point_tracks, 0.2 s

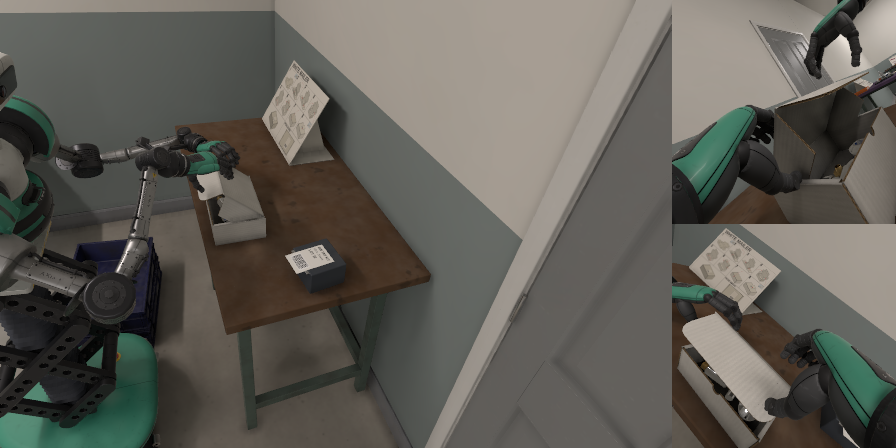R -350 -124 1205, 9 52 85, 70 -64 32, 61, tips 15 8 125, 21 85 125, 4 85 125, -13 85 121, -27 87 109. L -365 -176 1407, 57 82 -2, -55 40 73, 58, tips 15 -12 124, 21 -86 125, 4 -85 126, -13 -86 121, -28 -87 110. Base. Camera 1771, 8 -78 -63
0: (195.7, 151.1, 1.103)
1: (199.7, 188.1, 1.192)
2: (222.5, 170.5, 1.218)
3: (0.015, 0.008, 0.125)
4: (0.021, 0.085, 0.125)
5: (0.004, 0.085, 0.125)
6: (-0.013, 0.085, 0.121)
7: (-0.027, 0.087, 0.109)
10: (203.8, 140.0, 1.410)
11: (220.2, 175.4, 1.436)
12: (228.8, 163.7, 1.379)
13: (0.015, -0.012, 0.124)
14: (0.021, -0.086, 0.125)
15: (0.004, -0.085, 0.126)
16: (-0.013, -0.086, 0.121)
17: (-0.028, -0.087, 0.110)
base: (0.000, 0.000, 0.000)

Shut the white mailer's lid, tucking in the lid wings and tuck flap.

0: (198.4, 143.0, 1.135)
1: (198.0, 182.1, 1.213)
2: (223.1, 168.9, 1.243)
3: (0.015, 0.008, 0.124)
5: (0.004, 0.085, 0.126)
10: (204.6, 142.1, 1.414)
11: (220.3, 178.2, 1.444)
12: (230.0, 165.0, 1.379)
13: (0.012, 0.001, 0.124)
14: (0.021, -0.082, 0.125)
15: (0.004, -0.086, 0.126)
17: (-0.028, -0.087, 0.109)
